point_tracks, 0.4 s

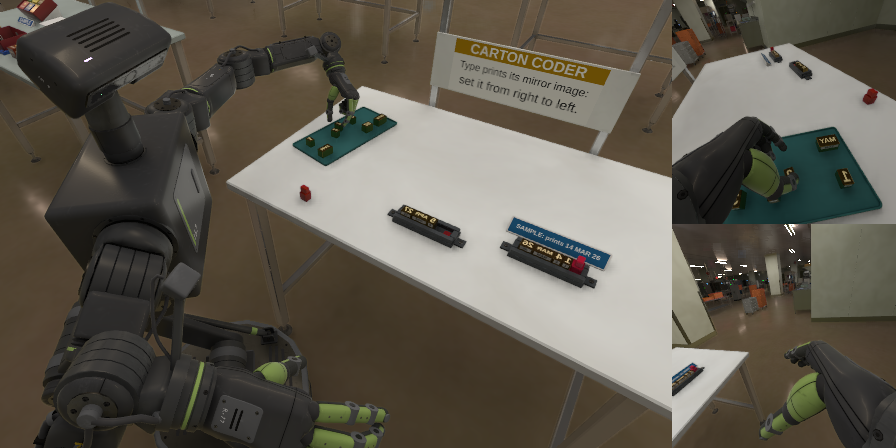R -2 182 442, 60 15 79, 73 29 -61, 96, tips 15 -12 123, 21 106 124, 4 106 125, -13 107 122, -28 104 102. L 4 -317 1231, -25 89 37, -80 -41 45, 22, tips 15 -21 124, 16 -73 125, 7 -43 74, -10 -40 66, -21 -39 59. Base. Camera 705, -3 -71 -70
0: (250.1, 412.9, 0.348)
1: (297.8, 362.3, 0.478)
2: (375.6, 420.2, 0.407)
3: (0.015, -0.012, 0.123)
4: (0.021, 0.106, 0.124)
5: (0.004, 0.106, 0.125)
6: (-0.013, 0.107, 0.122)
7: (-0.028, 0.104, 0.102)
10: (346.5, 78.9, 1.186)
11: (330.9, 117.2, 1.240)
12: (342.0, 121.3, 1.222)
13: (0.015, -0.021, 0.124)
14: (0.016, -0.073, 0.125)
15: (0.007, -0.043, 0.074)
16: (-0.010, -0.040, 0.066)
17: (-0.021, -0.039, 0.059)
base: (0.000, 0.000, 0.000)

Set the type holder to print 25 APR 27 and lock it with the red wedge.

0: (250.0, 413.1, 0.348)
1: (297.7, 362.2, 0.478)
2: (375.5, 420.2, 0.407)
10: (343.4, 77.7, 1.197)
11: (327.9, 115.7, 1.251)
12: (338.9, 119.7, 1.232)
15: (0.007, -0.044, 0.073)
